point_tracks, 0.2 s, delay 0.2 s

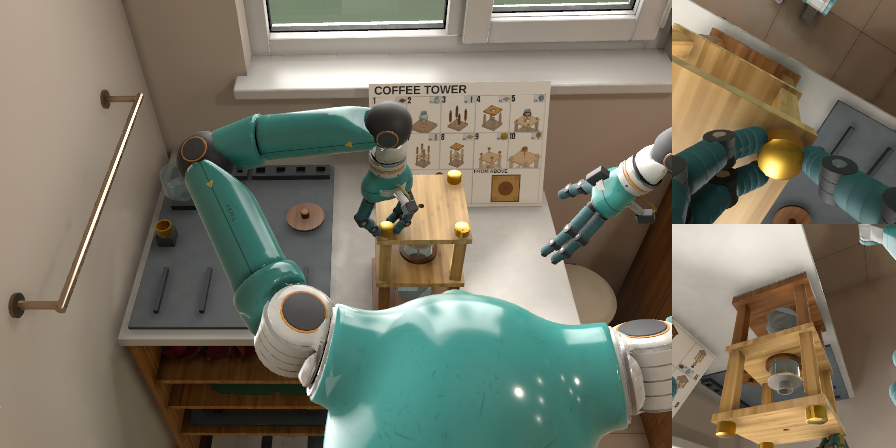R 385 -4 1125, -48 44 76, -35 70 -62, 126, tips 0 -75 146, 12 74 147, -12 74 147. L 88 3 1168, 3 65 76, -91 34 -25, 18, tips 0 18 145, 12 -18 147, -12 -16 146. Base. Camera 1971, -4 -68 -74
0: (615.3, 187.5, 1.033)
1: (564.6, 192.4, 1.170)
2: (553.0, 251.9, 1.079)
3: (0.000, -0.075, 0.146)
4: (0.012, 0.074, 0.147)
5: (-0.012, 0.074, 0.147)
10: (385.9, 177.2, 1.077)
11: (374.8, 228.3, 1.163)
12: (393.7, 221.1, 1.173)
13: (0.000, 0.018, 0.145)
14: (0.012, -0.018, 0.147)
15: (-0.012, -0.016, 0.146)
base: (0.000, 0.000, 0.000)

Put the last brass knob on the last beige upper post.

0: (615.4, 187.3, 1.033)
1: (564.6, 192.1, 1.170)
2: (553.0, 251.7, 1.079)
10: (386.2, 176.8, 1.076)
11: (378.5, 227.2, 1.163)
12: (389.7, 221.4, 1.171)
13: (0.000, 0.017, 0.145)
14: (0.012, -0.017, 0.146)
15: (-0.012, -0.016, 0.145)
